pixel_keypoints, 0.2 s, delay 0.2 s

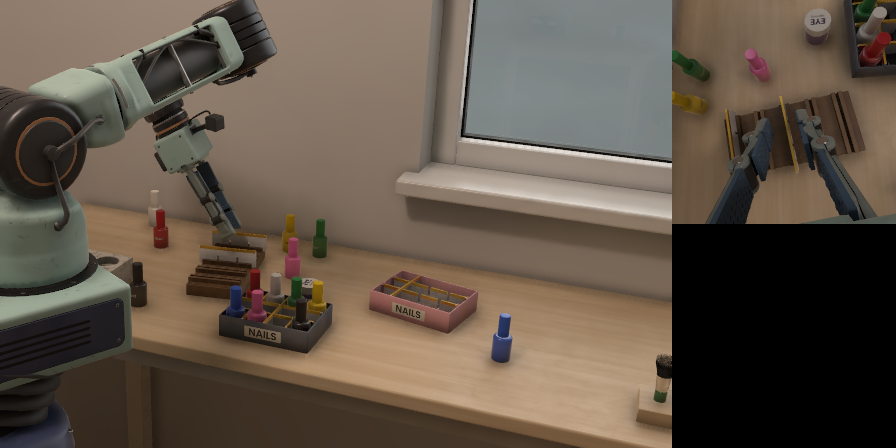R -192 -3 1553, 45 86 23, -14 32 -94, 30. Camera 637, 4 -94 -34

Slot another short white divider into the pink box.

R355411502392493502385507502
